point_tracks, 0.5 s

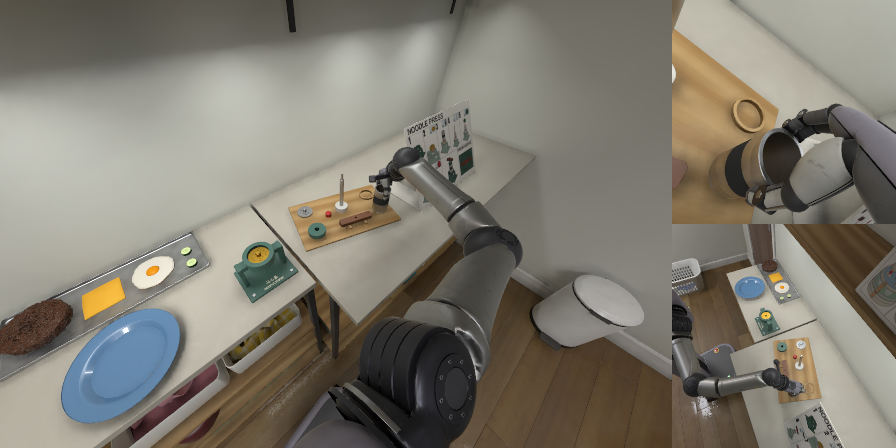R 162 -115 781, 0 68 73, -9 -73 68, 52, tips 12 6 105, 20 71 105, 5 71 106, -8 34 55. Base. Head -49 47. Camera 587, 0 -68 -73
0: (387.4, 159.4, 0.693)
1: (384.1, 196.8, 0.756)
2: (379.2, 183.7, 0.805)
3: (0.012, 0.006, 0.105)
4: (0.020, 0.071, 0.105)
5: (0.005, 0.071, 0.106)
6: (-0.008, 0.034, 0.055)
base: (0.000, 0.000, 0.000)
head: (-0.851, 0.821)

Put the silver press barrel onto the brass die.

0: (385.0, 146.5, 0.647)
1: (381.7, 185.6, 0.717)
2: (376.7, 175.7, 0.753)
3: (0.014, 0.032, 0.101)
4: (0.019, 0.055, 0.103)
5: (0.005, 0.058, 0.102)
6: (-0.008, 0.034, 0.051)
